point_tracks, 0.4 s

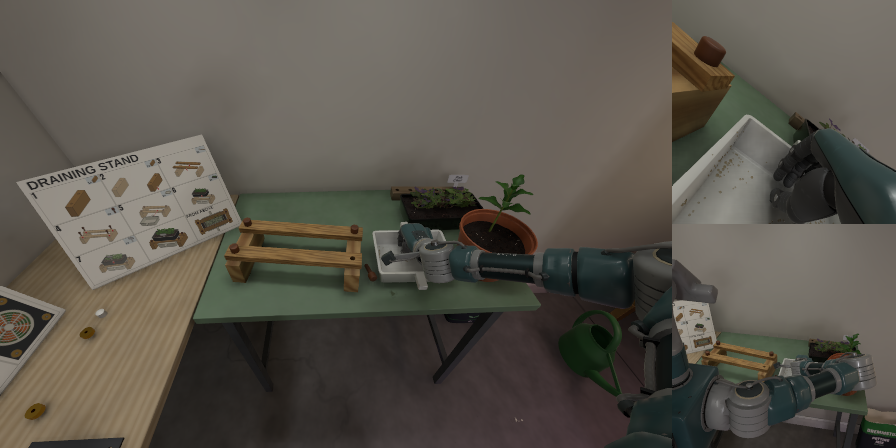R 199 68 771, 0 43 90, -4 -90 43, 8, tips 15 35 125, 21 58 125, 4 58 125, -12 59 122, -27 61 109. Base. Head -3 43. Camera 603, 0 -73 -68
0: (413.1, 229.7, 0.663)
1: (402.7, 250.4, 0.766)
2: (401.4, 241.6, 0.777)
3: (0.015, 0.035, 0.125)
4: (0.021, 0.058, 0.125)
5: (0.004, 0.058, 0.125)
6: (-0.012, 0.059, 0.122)
7: (-0.027, 0.061, 0.109)
base: (0.000, 0.000, 0.000)
head: (-0.050, 0.749)

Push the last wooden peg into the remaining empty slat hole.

0: (410.1, 221.3, 0.685)
1: (400.5, 242.5, 0.788)
2: (399.2, 234.0, 0.800)
3: (0.015, 0.035, 0.124)
6: (-0.013, 0.058, 0.122)
head: (-0.048, 0.749)
